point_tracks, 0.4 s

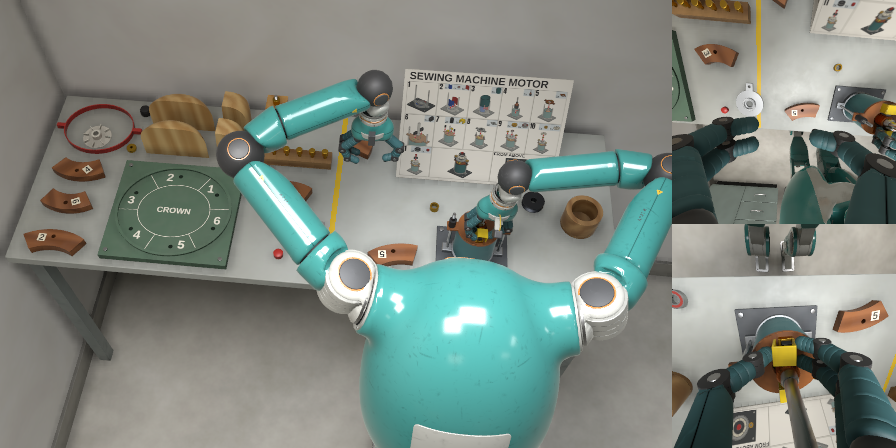R 347 22 1763, -12 51 85, -99 -13 -6, 22, tips 0 -19 145, 12 20 146, -12 20 146. L 79 -147 1693, 0 53 85, 100 6 -5, 50, tips 0 34 131, 12 -32 132, -12 -33 132. Base. Camera 1668, -1 -53 -85
0: (497.6, 205.2, 1.661)
1: (490.8, 233.3, 1.765)
2: (473.4, 231.0, 1.762)
3: (0.000, -0.019, 0.145)
4: (0.012, 0.020, 0.146)
5: (-0.012, 0.020, 0.146)
10: (371.7, 123.9, 1.591)
11: (385.2, 158.9, 1.691)
12: (354.4, 157.0, 1.694)
13: (0.000, 0.034, 0.131)
14: (0.012, -0.032, 0.132)
15: (-0.012, -0.033, 0.132)
base: (0.000, 0.000, 0.000)

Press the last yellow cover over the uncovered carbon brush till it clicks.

0: (496.8, 205.8, 1.663)
1: (486.5, 233.4, 1.767)
2: (475.4, 231.8, 1.765)
3: (0.000, -0.014, 0.144)
4: (0.012, 0.015, 0.144)
5: (-0.012, 0.015, 0.145)
10: (371.7, 123.9, 1.591)
11: (385.2, 158.9, 1.691)
12: (354.3, 157.0, 1.695)
14: (0.012, -0.033, 0.132)
